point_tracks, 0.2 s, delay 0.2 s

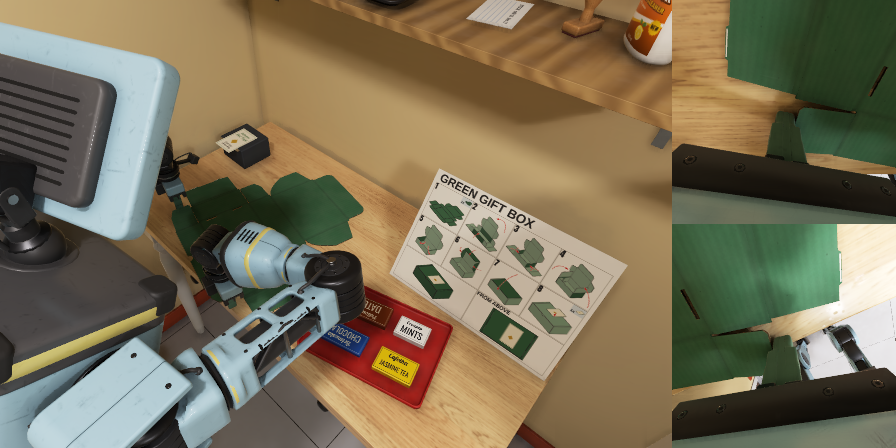R -255 190 1044, 0 69 73, 54 61 -58, 0. L -464 -51 1275, -1 69 73, 53 62 -58, 0. Base. Camera 902, 0 -69 -72
0: (220.5, 271.3, 0.957)
1: (228.5, 298.3, 1.050)
2: (231.7, 304.2, 1.038)
10: (167.3, 174.5, 1.188)
11: (179.6, 207.7, 1.269)
12: (177.4, 203.7, 1.281)
base: (0.000, 0.000, 0.000)

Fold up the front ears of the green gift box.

0: (215.8, 259.8, 0.949)
1: (224.1, 288.0, 1.042)
2: (227.4, 293.9, 1.030)
10: (166.6, 170.8, 1.161)
11: (179.3, 204.9, 1.242)
12: (177.0, 200.8, 1.254)
